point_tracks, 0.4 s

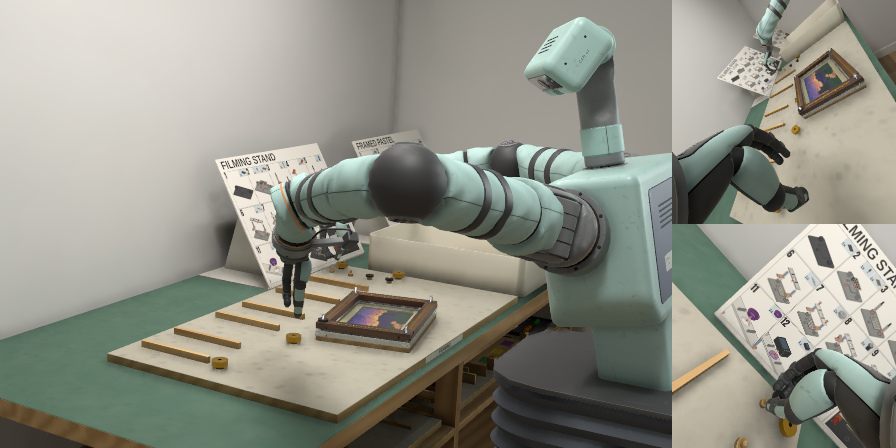R -8 68 2131, -4 98 20, -87 -13 48, 10, tips 13 27 104, 18 49 105, 3 50 105. L -63 125 1483, -4 98 20, 17 20 -96, 42, tips 13 -12 104, 18 -66 105, 3 -67 105. Base. Camera 560, 4 -98 -20
0: (333.8, 200.6, 2.107)
1: (337.4, 254.6, 2.124)
2: (325.8, 252.6, 2.138)
3: (0.013, 0.027, 0.104)
4: (0.018, 0.049, 0.105)
5: (0.003, 0.050, 0.105)
10: (296.9, 227.9, 1.459)
11: (297.3, 309.4, 1.454)
12: (292.1, 298.1, 1.513)
13: (0.013, -0.012, 0.104)
14: (0.018, -0.066, 0.105)
15: (0.003, -0.067, 0.105)
base: (0.000, 0.000, 0.000)

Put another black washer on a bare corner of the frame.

0: (339.7, 188.1, 2.035)
1: (341.6, 243.6, 2.056)
2: (333.1, 242.4, 2.064)
3: (0.012, 0.036, 0.102)
4: (0.017, 0.046, 0.103)
5: (0.004, 0.045, 0.103)
10: (297.0, 227.9, 1.459)
11: (297.4, 309.4, 1.453)
12: (292.2, 298.0, 1.513)
13: (0.013, -0.013, 0.104)
